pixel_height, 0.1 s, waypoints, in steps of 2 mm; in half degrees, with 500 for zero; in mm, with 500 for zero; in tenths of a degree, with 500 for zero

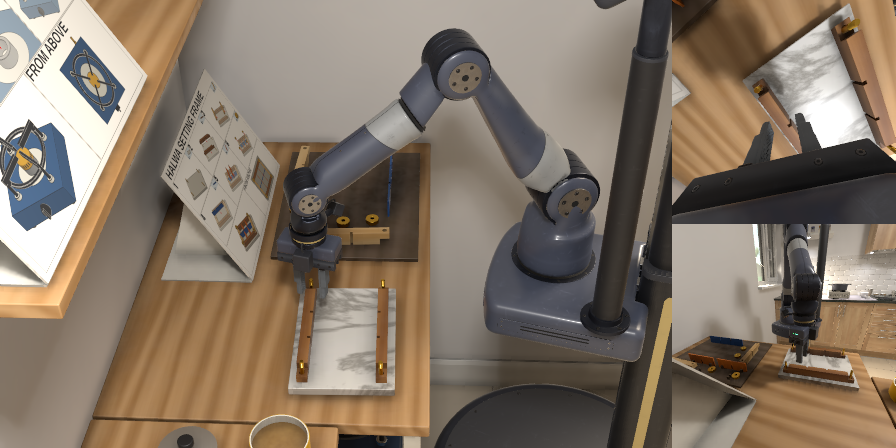R -97 1198 1364, -1 100 0, 94 1 -33, 34. Base. Camera 2138, -3 61 79, 100 4 0

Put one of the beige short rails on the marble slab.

R323258471500553500500 B501499500
